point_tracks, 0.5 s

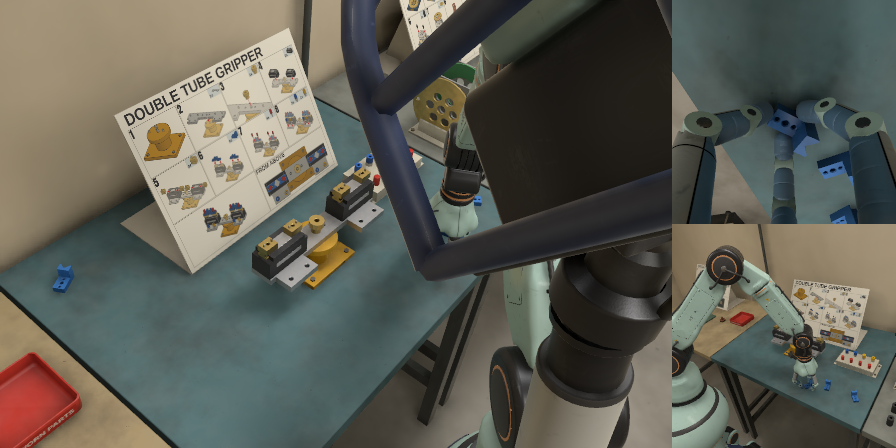R 193 60 1234, -8 72 68, -10 -69 72, 24, tips 0 -19 146, 18 10 146, -18 10 146. Base. Camera 889, 8 -72 -69
0: (452.2, 207.2, 1.152)
1: (441.7, 263.9, 1.218)
2: (436.6, 246.6, 1.250)
3: (0.000, -0.019, 0.146)
4: (0.018, 0.010, 0.146)
5: (-0.018, 0.010, 0.146)
base: (0.000, 0.000, 0.000)

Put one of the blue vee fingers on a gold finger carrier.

0: (452.0, 208.0, 1.153)
1: (440.4, 260.7, 1.226)
2: (437.6, 251.3, 1.243)
3: (0.000, -0.013, 0.144)
4: (0.009, 0.006, 0.143)
5: (-0.009, 0.005, 0.143)
